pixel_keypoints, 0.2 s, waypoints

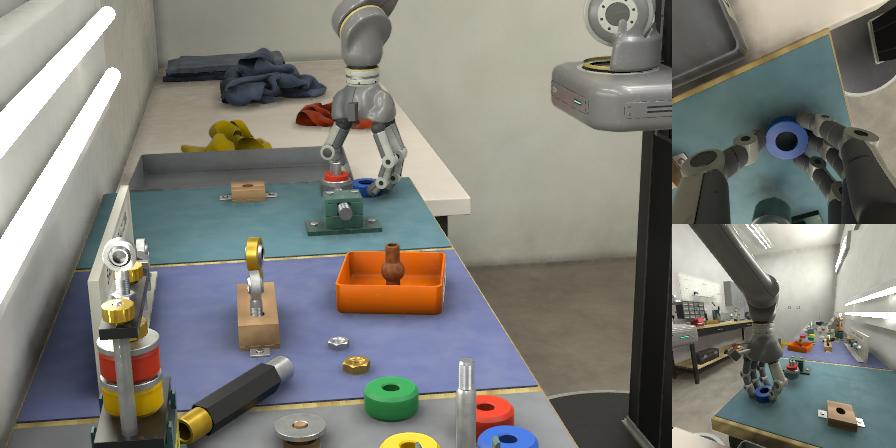R 52 -80 2018, 3 95 30, 94 7 -33, 50, tips 0 -34 175, 30 24 178, 0 39 178, -30 24 177. Camera 1399, -3 -96 -29

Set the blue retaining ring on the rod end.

R526324498513421497542423499t500530489i500485495m500480496r500486496
